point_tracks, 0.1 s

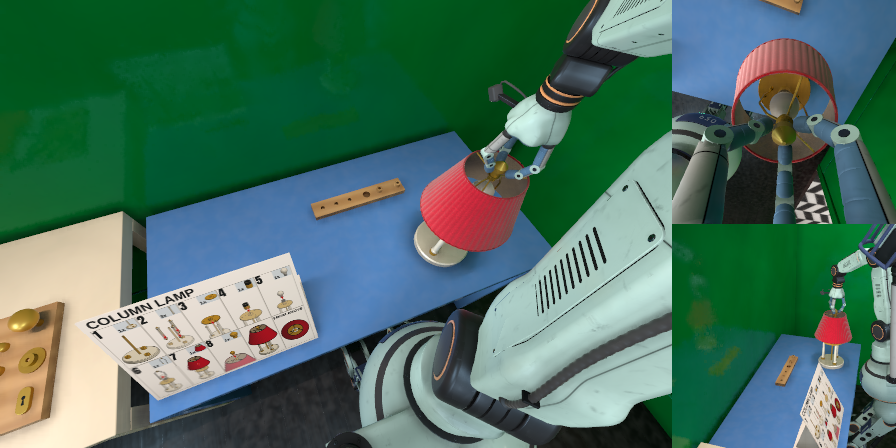R 343 -120 546, -1 49 87, 99 -10 6, 28, tips 0 -23 146, 20 9 146, -18 12 146. Base. Head -18 61. Camera 793, 0 -49 -87
0: (540.5, 115.6, 0.441)
1: (489.6, 165.7, 0.544)
2: (511.9, 163.7, 0.547)
3: (0.000, -0.023, 0.146)
4: (0.020, 0.009, 0.146)
5: (-0.018, 0.012, 0.146)
base: (0.000, 0.000, 0.000)
head: (-0.319, 1.059)

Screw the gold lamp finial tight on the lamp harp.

0: (540.6, 115.6, 0.441)
1: (487.0, 165.9, 0.544)
2: (514.6, 163.5, 0.548)
3: (0.000, -0.028, 0.146)
4: (0.025, 0.013, 0.146)
5: (-0.024, 0.015, 0.146)
head: (-0.316, 1.059)
